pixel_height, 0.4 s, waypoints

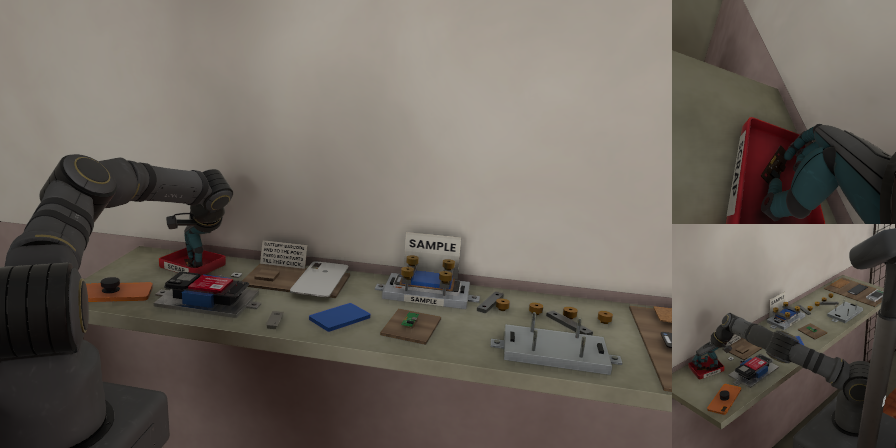R -293 507 1294, -4 100 -2, -40 0 92, 17, tips 14 18 91, 14 60 92, 6 36 57. Base. Camera 512, 1 30 95, 100 -2 0

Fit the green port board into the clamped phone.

R195223102508510495501t500500500i500501500m500500504 B500500500
